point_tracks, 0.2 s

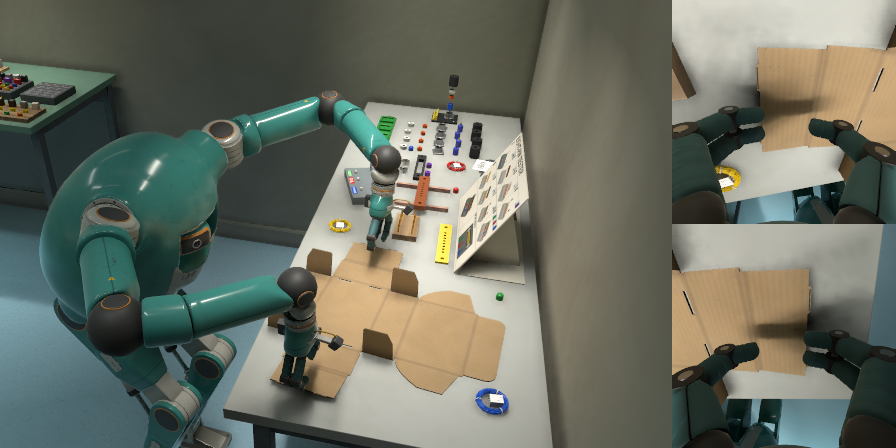R -61 292 1235, 3 77 64, -34 61 -72, 43, tips 0 -34 130, 12 27 129, -12 26 129. L 105 54 1619, -8 90 42, -34 38 -86, 43, tips 0 33 129, 12 -27 129, -12 -27 130. Base. Camera 943, 3 -85 -53
0: (300.1, 329.7, 1.159)
1: (310.0, 357.6, 1.258)
2: (298.0, 382.2, 1.212)
3: (0.000, -0.034, 0.130)
4: (0.012, 0.027, 0.129)
5: (-0.012, 0.026, 0.129)
10: (380.3, 201.6, 1.568)
11: (371.9, 248.7, 1.592)
12: (378.6, 238.9, 1.646)
13: (0.000, 0.033, 0.129)
14: (0.012, -0.027, 0.129)
15: (-0.012, -0.027, 0.130)
base: (0.000, 0.000, 0.000)

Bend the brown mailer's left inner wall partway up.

0: (298.4, 331.7, 1.154)
1: (308.8, 359.0, 1.253)
2: (296.2, 384.8, 1.206)
3: (0.000, -0.033, 0.130)
4: (0.012, 0.030, 0.131)
5: (-0.012, 0.030, 0.131)
10: (380.9, 200.7, 1.574)
11: (372.3, 247.9, 1.596)
12: (379.3, 237.8, 1.653)
14: (0.012, -0.030, 0.130)
15: (-0.012, -0.030, 0.131)
